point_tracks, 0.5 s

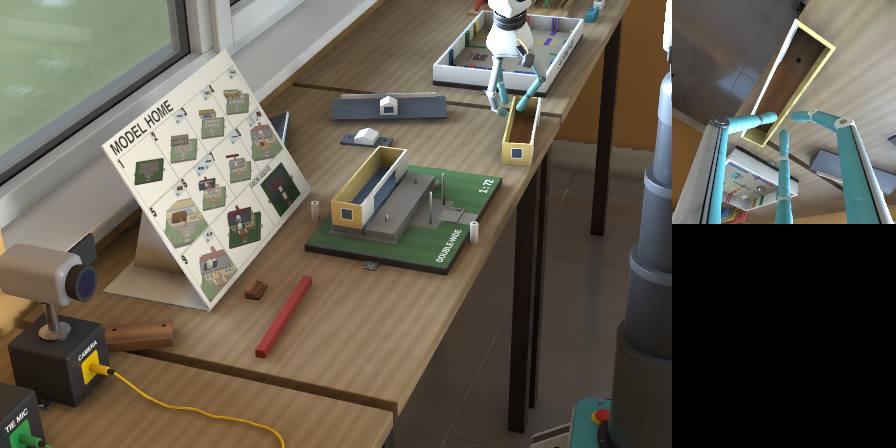R 341 -233 2200, 11 68 72, -97 -8 22, 25, tips 0 -19 199, 17 9 199, -16 10 199. Base. Camera 1750, -4 -87 -48
0: (508.8, 56.2, 2.113)
1: (520.2, 104.9, 2.195)
2: (497.1, 103.7, 2.205)
3: (0.000, -0.019, 0.199)
4: (0.017, 0.009, 0.199)
5: (-0.016, 0.010, 0.199)
base: (0.000, 0.000, 0.000)

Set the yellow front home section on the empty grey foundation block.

0: (508.5, 59.8, 2.115)
1: (519.9, 108.5, 2.197)
2: (496.7, 107.2, 2.207)
3: (0.000, -0.019, 0.200)
